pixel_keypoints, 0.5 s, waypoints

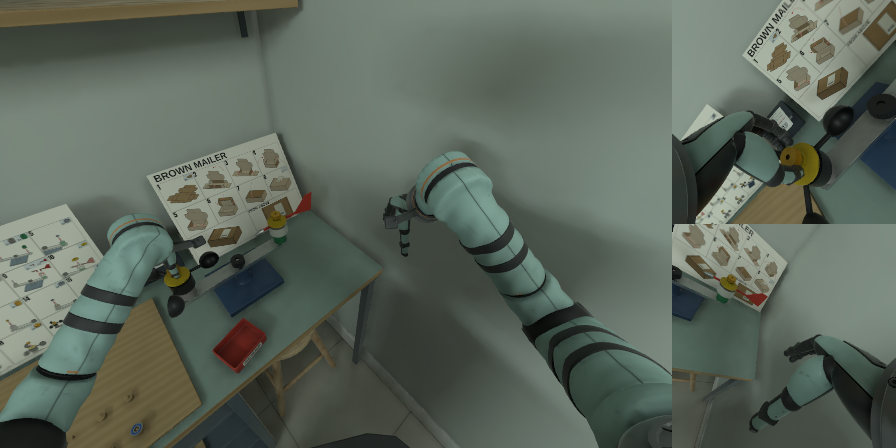R 120 18 542, -1 73 68, -18 -67 72, 81, tips 13 -10 103, 18 89 104, 3 90 105. L -373 101 619, -2 74 68, 64 53 -56, 29, tips 12 -18 104, 20 -58 105, 5 -61 106. Base. Camera 684, 1 -73 -68

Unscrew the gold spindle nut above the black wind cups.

R570437500567539500551487500t500500500 L312508499329574497343553501t500499500i500499500m500501500 B500500500
